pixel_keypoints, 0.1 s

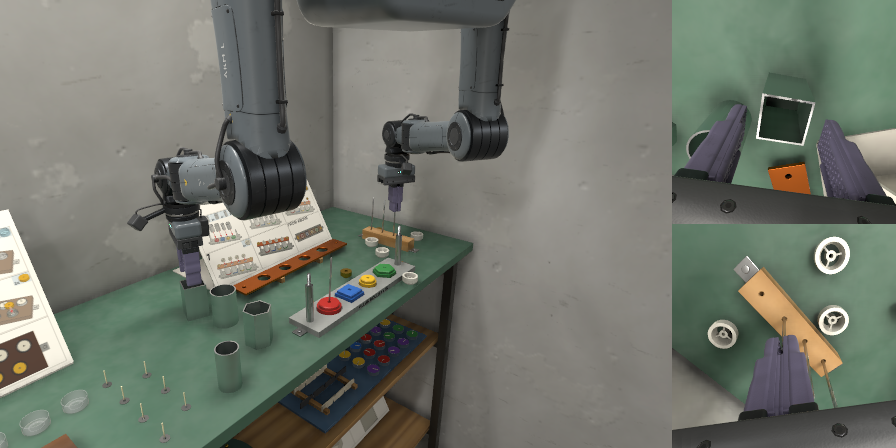R 170 -50 1269, 1 94 35, -94 13 -32, 2. L -306 100 924, 0 94 35, -48 -31 82, 62. Base. Camera 521, 0 -94 -35

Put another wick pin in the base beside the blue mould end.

R559409498560469497555470499 L347490500350559500359582500
